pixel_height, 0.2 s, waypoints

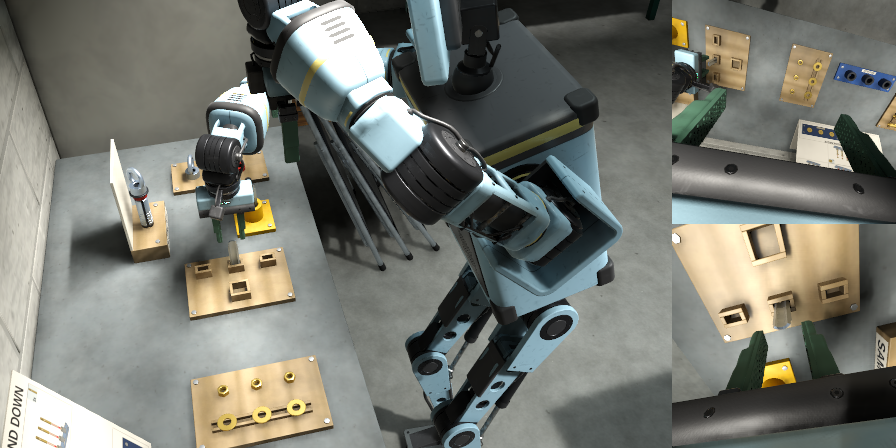R -248 1000 1102, -2 100 1, -98 -1 -20, 36. L -93 595 880, 0 100 1, 22 1 -98, 110. Base. Camera 1109, -2 66 75, 100 3 0

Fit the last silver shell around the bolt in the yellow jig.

R232249063500500500500 L284130515500500500500 B500500500
